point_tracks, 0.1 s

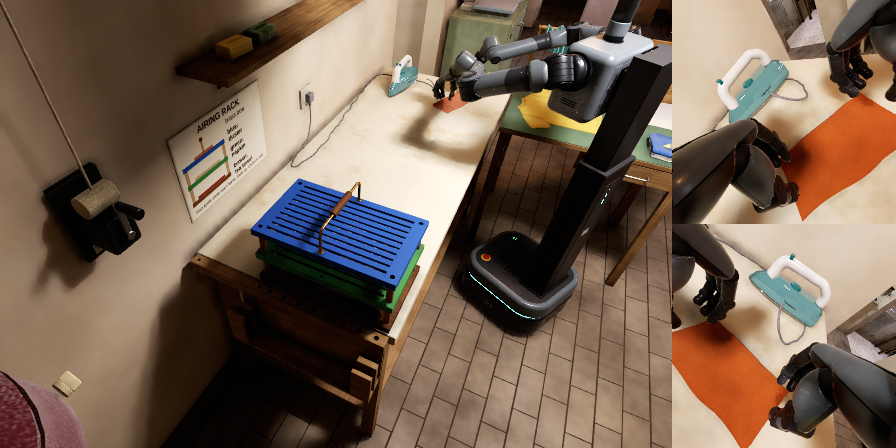R 655 -706 2153, 10 79 61, -78 -32 54, 31, tips 17 23 123, 26 71 124, 6 72 124, -15 72 121. L 535 -620 2065, 10 79 61, 62 43 -66, 30, tips 17 -24 123, 26 -70 125, 6 -71 125, -15 -72 121. Base. Camera 1885, 0 -72 -69
0: (466.5, 59.5, 2.081)
1: (469.1, 84.5, 2.140)
2: (459.5, 83.0, 2.167)
3: (0.017, 0.023, 0.123)
4: (0.026, 0.071, 0.124)
5: (0.006, 0.072, 0.124)
6: (-0.015, 0.072, 0.121)
10: (446.7, 70.6, 1.992)
11: (449.3, 96.6, 2.049)
12: (441.1, 94.2, 2.082)
13: (0.017, -0.024, 0.123)
14: (0.026, -0.070, 0.125)
15: (0.006, -0.071, 0.125)
16: (-0.015, -0.072, 0.121)
base: (0.000, 0.000, 0.000)

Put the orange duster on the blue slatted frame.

0: (465.8, 58.1, 2.079)
1: (467.7, 83.2, 2.141)
2: (458.0, 81.2, 2.169)
3: (0.017, 0.021, 0.124)
4: (0.026, 0.072, 0.125)
5: (0.006, 0.072, 0.125)
10: (444.9, 68.7, 1.993)
11: (446.9, 94.9, 2.051)
12: (438.5, 92.0, 2.085)
13: (0.017, -0.021, 0.123)
14: (0.026, -0.072, 0.124)
15: (0.006, -0.072, 0.125)
